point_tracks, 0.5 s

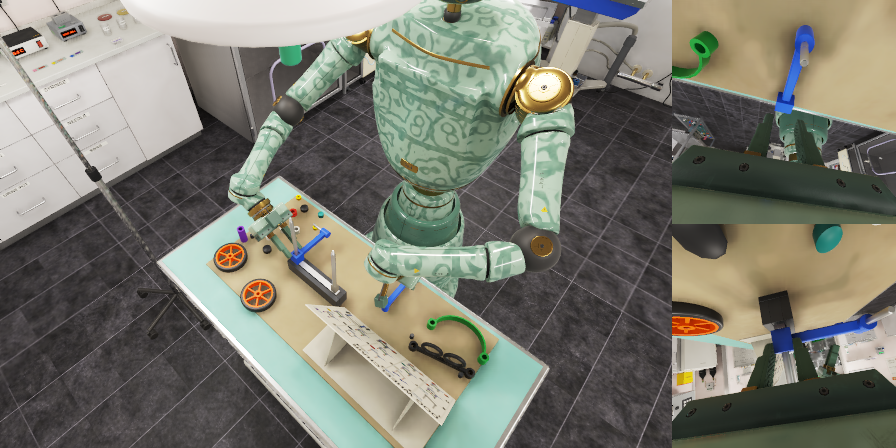R -118 70 1062, 61 79 9, 68 -58 44, 26. L 176 126 1002, 35 23 91, -76 -50 42, 30. Base. Camera 958, -2 -62 -78
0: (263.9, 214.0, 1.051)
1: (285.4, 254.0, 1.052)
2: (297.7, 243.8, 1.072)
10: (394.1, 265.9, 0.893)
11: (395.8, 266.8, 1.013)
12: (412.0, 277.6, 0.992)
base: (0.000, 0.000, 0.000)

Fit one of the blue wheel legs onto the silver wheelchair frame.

0: (263.7, 213.6, 1.051)
1: (283.1, 255.4, 1.048)
2: (299.4, 241.8, 1.075)
10: (394.1, 265.8, 0.893)
11: (395.8, 266.8, 1.013)
12: (412.0, 277.5, 0.992)
